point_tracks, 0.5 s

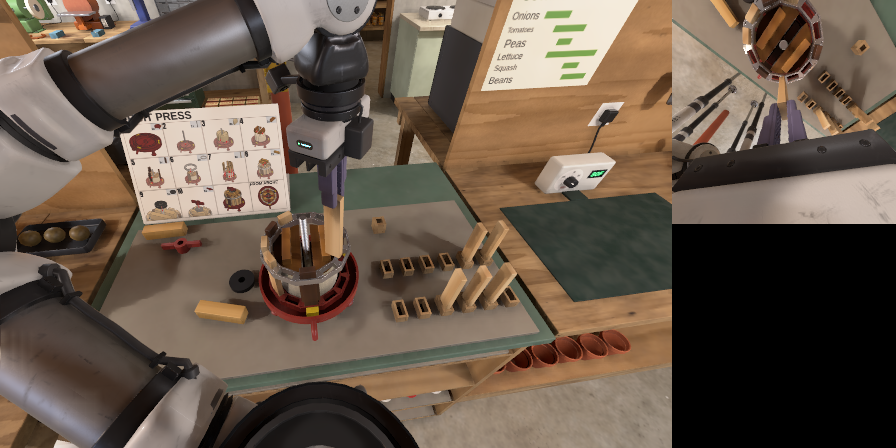R -4 -42 393, 1 69 72, 47 -64 60, 11. Base. Camera 1469, 0 -70 -72
0: (330.4, 108.4, 0.306)
1: (326.6, 199.7, 0.383)
2: (337.3, 186.9, 0.402)
base: (0.000, 0.000, 0.000)

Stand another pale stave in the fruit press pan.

0: (255.5, 129.9, 0.302)
1: (269.5, 215.8, 0.382)
2: (277.0, 206.5, 0.395)
